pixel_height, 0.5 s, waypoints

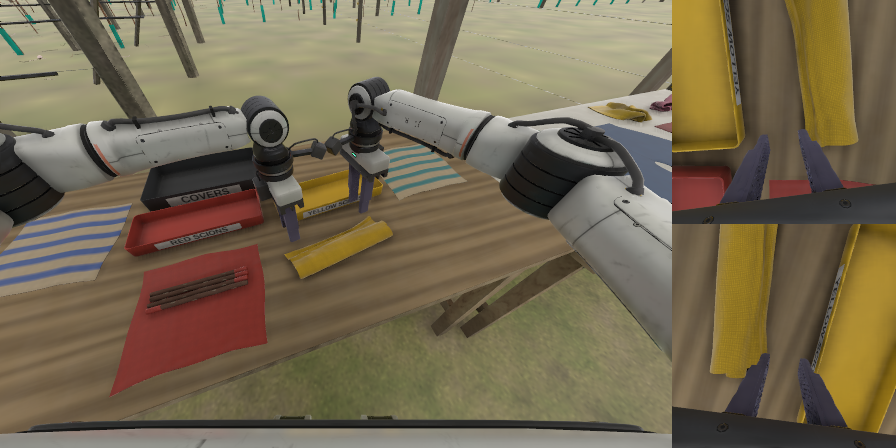R 60 417 443, 0 100 0, -48 0 88, 40. L -110 416 348, 0 100 0, 48 0 -88, 40. Base. Head 0 49. Camera 469, 0 75 66, 100 0 0

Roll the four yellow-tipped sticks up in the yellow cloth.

R369203060500501500540 L291234061500500500540 B500500500 E500500
